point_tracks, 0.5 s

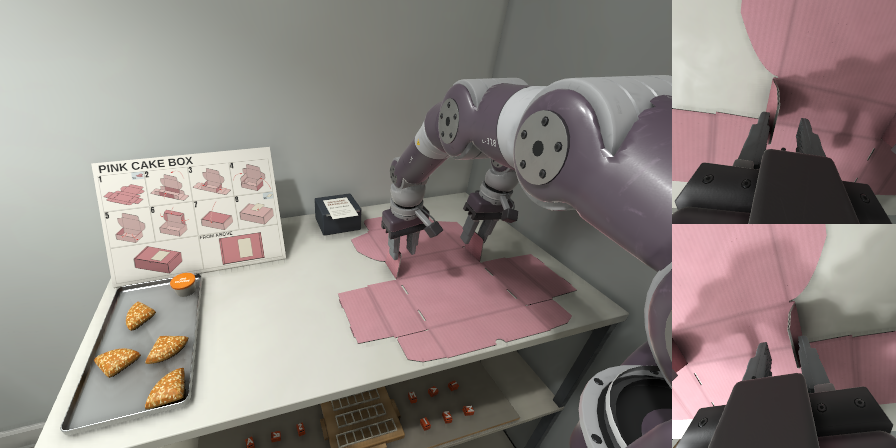R 356 34 860, -11 79 60, 97 -3 23, 36. L 162 64 814, 7 76 65, 94 -26 21, 36. Base. Camera 1418, -1 -85 -53
0: (491.3, 197.0, 0.788)
1: (463.2, 236.4, 0.854)
2: (482.4, 235.6, 0.866)
10: (404.9, 210.8, 0.736)
11: (411.7, 246.1, 0.820)
12: (391.1, 252.5, 0.808)
base: (0.000, 0.000, 0.000)

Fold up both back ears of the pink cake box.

0: (479.6, 211.1, 0.795)
1: (451.1, 248.4, 0.861)
2: (470.0, 248.0, 0.875)
10: (414.8, 222.0, 0.755)
11: (421.6, 254.1, 0.841)
12: (401.7, 261.1, 0.830)
